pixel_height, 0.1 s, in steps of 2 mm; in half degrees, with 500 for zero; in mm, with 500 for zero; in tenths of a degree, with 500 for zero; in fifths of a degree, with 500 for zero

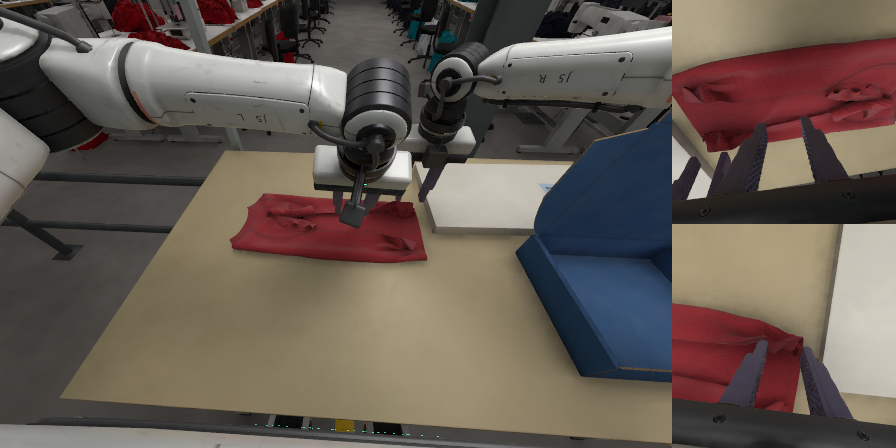R 172 366 411, -1 99 14, 100 1 -6, 42. L 32 329 333, -2 91 42, -100 -5 5, 42. Base. Head 3 49. Camera 1258, 0 75 66, 100 0 0

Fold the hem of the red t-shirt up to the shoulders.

R409195444 L361209463498500501500 B500500500 E501500
